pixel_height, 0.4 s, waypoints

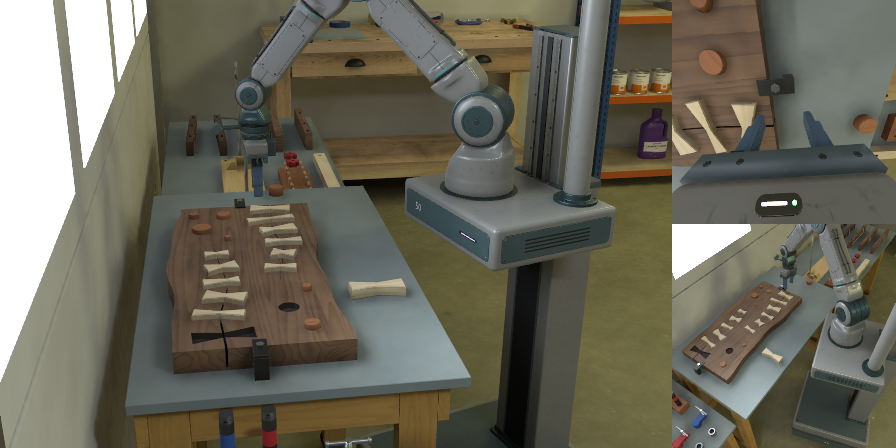R -183 645 1893, 1 100 0, -15 0 99, 55. Base. Camera 723, 0 36 93, 100 0 0

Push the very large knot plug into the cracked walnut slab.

R274170066500500500500 B500500500
